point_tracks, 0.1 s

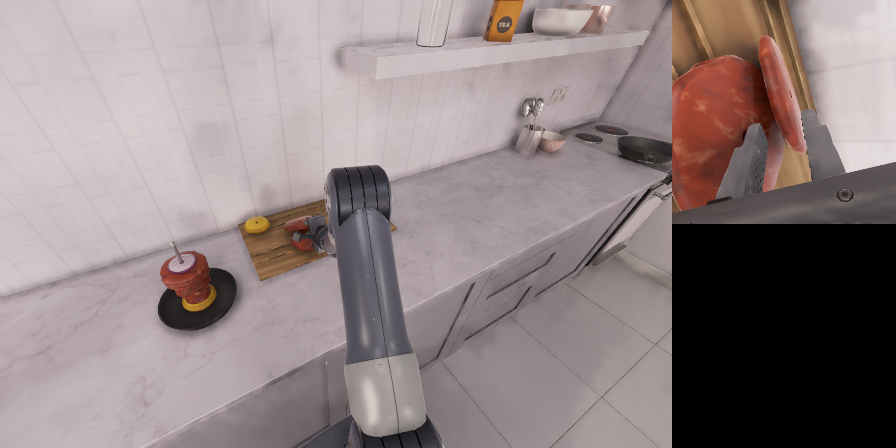R -94 13 962, -42 -17 89, -20 -94 -27, 30. Base. Camera 701, 0 -77 -63
0: (320.9, 233.9, 0.855)
1: (309.4, 233.6, 0.969)
2: (306.1, 220.0, 0.955)
base: (0.000, 0.000, 0.000)

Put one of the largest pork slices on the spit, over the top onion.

0: (318.1, 230.1, 0.869)
1: (307.6, 232.0, 0.983)
2: (304.1, 218.5, 0.972)
